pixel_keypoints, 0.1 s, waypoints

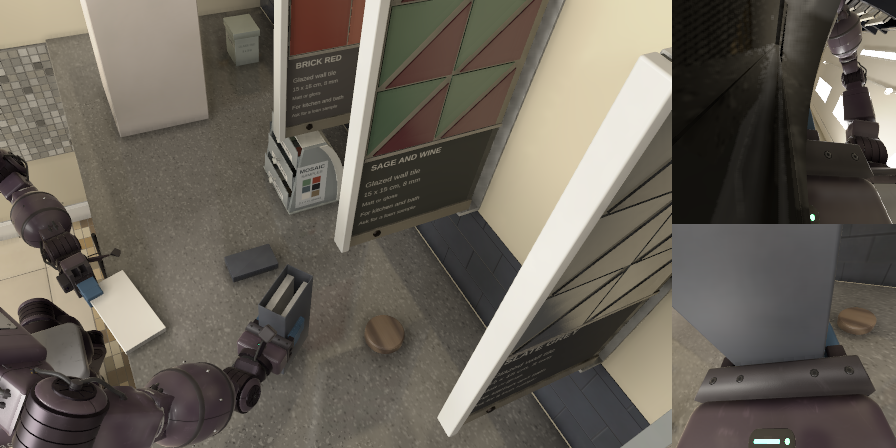R -104 191 1149, 45 -65 62, 89 39 -24, 58. L -561 169 1324, 65 62 -45, 8 -64 -76, 15. Camera 2077, 9 -65 -76

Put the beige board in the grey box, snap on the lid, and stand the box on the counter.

R416711500433629498463650500 L236550493258596497259603489
